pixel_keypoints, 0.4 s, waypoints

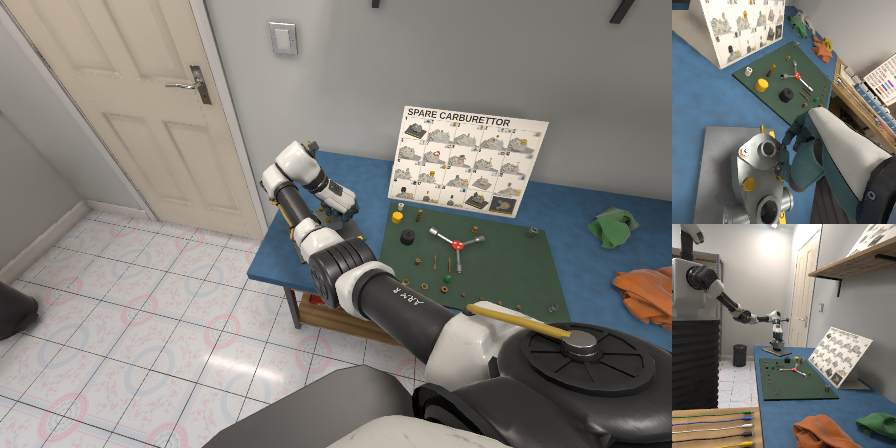R 13 -19 797, -1 65 76, 99 11 -8, 0, tips 16 36 105, 18 58 108, 7 43 69, -10 41 61, -22 40 56. Base. Head -26 49. Camera 694, 0 -65 -76

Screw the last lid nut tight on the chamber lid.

R505440502502491495507485508t501501501i500497500m499500505r500500505l501499504 E501500
